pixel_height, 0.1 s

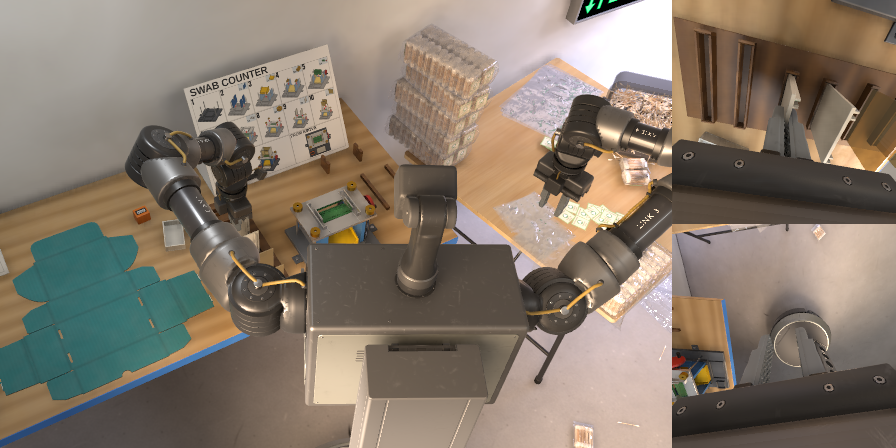R 544 1245 1110, 0 100 0, 73 0 -68, 29. L -172 1486 1221, 0 100 0, 50 0 -87, 3. Base. Camera 1557, 4 77 64, 100 -5 0

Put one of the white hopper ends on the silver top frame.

R550205312 L234221083500500500497 B500500500
